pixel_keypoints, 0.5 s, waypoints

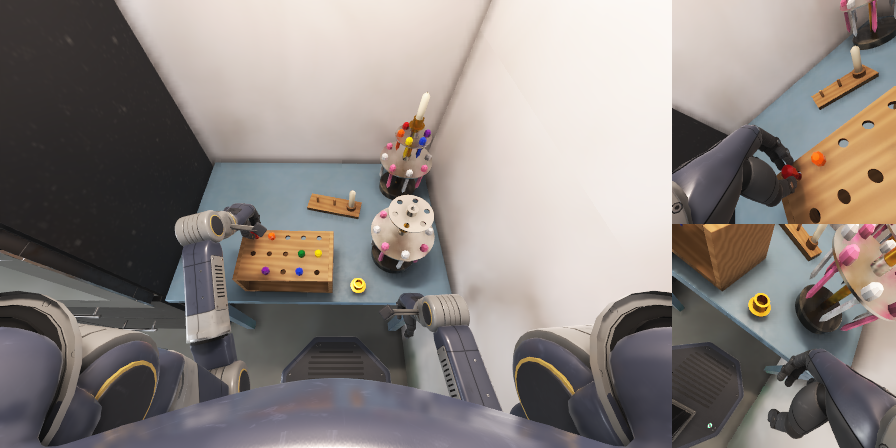R 190 276 678, -1 83 56, 0 -56 83, 41, tips 15 19 124, 24 75 126, 7 74 125, -10 40 66, -22 39 60. L -243 19 722, 0 51 86, -7 86 -51, 15, tips 15 -31 124, 23 -60 126, 6 -61 126, -10 -41 57, -22 -41 51. Base. Head 0 59. Camera 786, 0 -52 -86

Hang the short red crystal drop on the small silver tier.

R575604500570665495565631505t500499500i500500500m500500500r500500499l501500499 L399462454414504466415495456t500492498i499504499m501505499r499499499l500500499
